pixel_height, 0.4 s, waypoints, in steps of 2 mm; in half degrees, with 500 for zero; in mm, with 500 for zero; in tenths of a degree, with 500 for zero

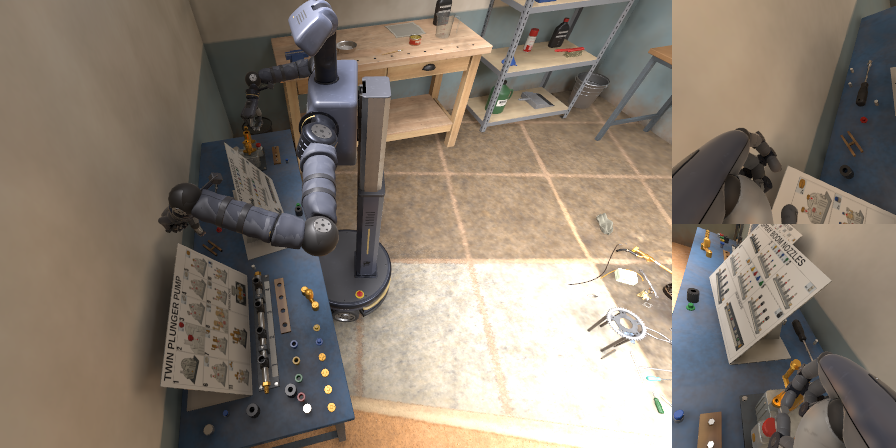R -403 889 1327, 16 98 -15, -38 -7 -92, 0, tips 18 36 106, 19 56 108, 6 45 65, -10 42 58, -22 41 53. L -438 706 569, 0 100 0, 86 0 -52, 23, tips 17 -21 106, 16 -73 108, 6 -44 74, -10 -40 66, -21 -39 60. Base. Camera 1860, -3 77 63, 100 4 0

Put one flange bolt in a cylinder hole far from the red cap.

R238133494500453499500t501506497i501495497m500500499r500500499l500501499 L190229577500500500501t499501501i500500500m500500500r500500500l500500500 B500500500
